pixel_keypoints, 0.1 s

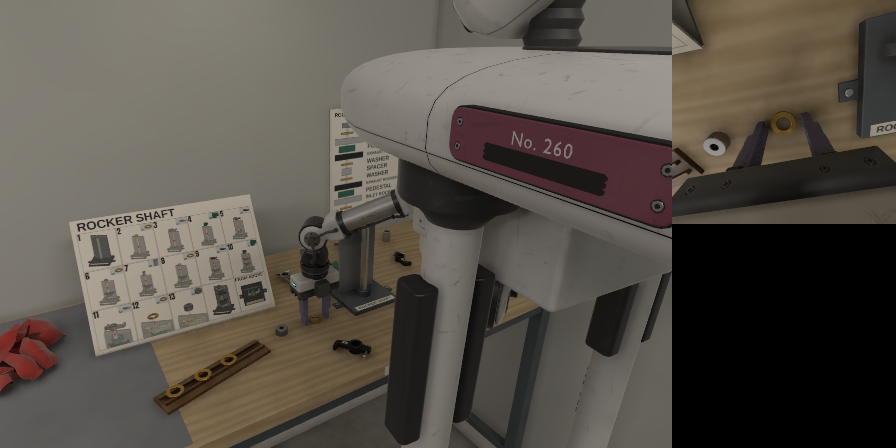R -52 228 1141, -1 92 38, 84 -19 50, 48. Base. Camera 654, 1 -93 -38

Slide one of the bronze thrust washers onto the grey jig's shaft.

R478573500469641504487632496
